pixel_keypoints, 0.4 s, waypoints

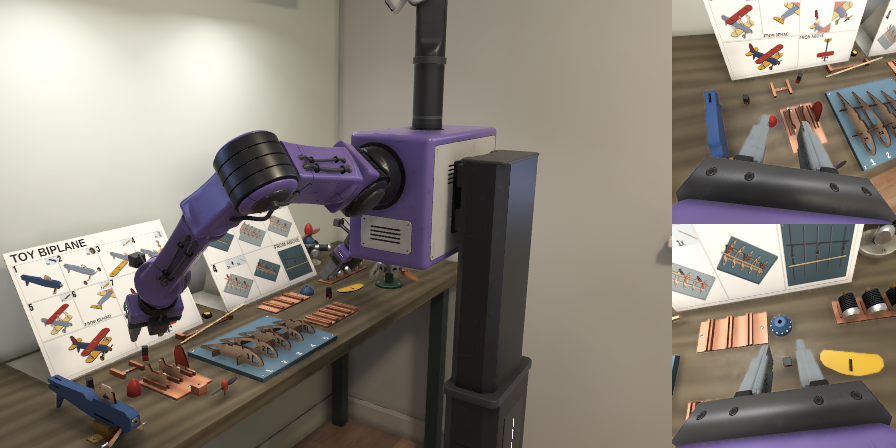R -22 146 1822, -57 65 51, 53 -18 83, 34. L -369 207 1192, -37 55 75, 86 -11 50, 40. Base. Camera 628, 1 -97 -22

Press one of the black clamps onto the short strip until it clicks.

R515541501487581502496574502 L320614500
